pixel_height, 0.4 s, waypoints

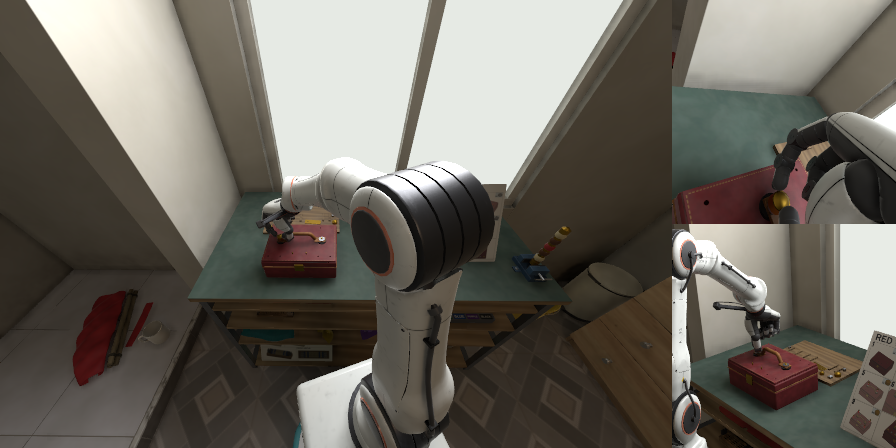R -201 585 574, -2 100 2, -64 -3 77, 2, tips 14 49 155, 36 81 158, 9 63 99, -14 59 88, -31 58 79. Base. Camera 708, 0 67 74, 100 0 0

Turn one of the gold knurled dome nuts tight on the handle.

R280235121500500500498t511503497i491496496m500500500r500500500l501500500 B500500500
